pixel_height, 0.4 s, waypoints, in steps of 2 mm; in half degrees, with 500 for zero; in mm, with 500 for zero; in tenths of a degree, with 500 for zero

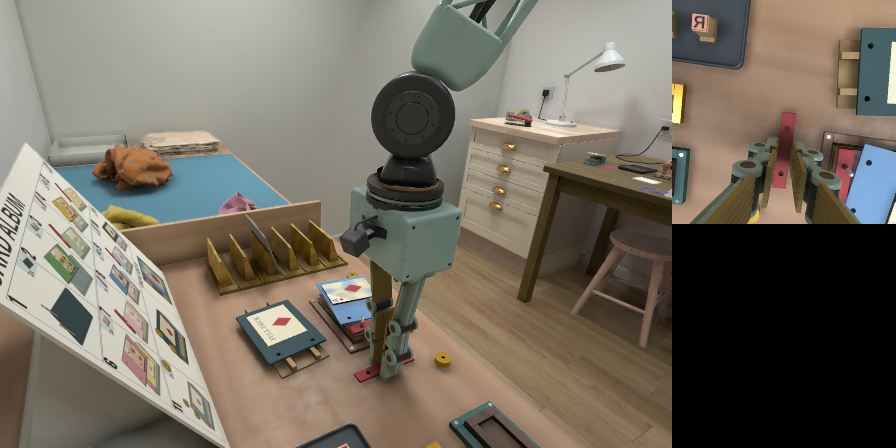R 86 394 438, 0 100 0, -48 0 88, 16. Base. Camera 1218, 1 40 92, 100 -3 0

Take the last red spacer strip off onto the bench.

R386354412500500500515
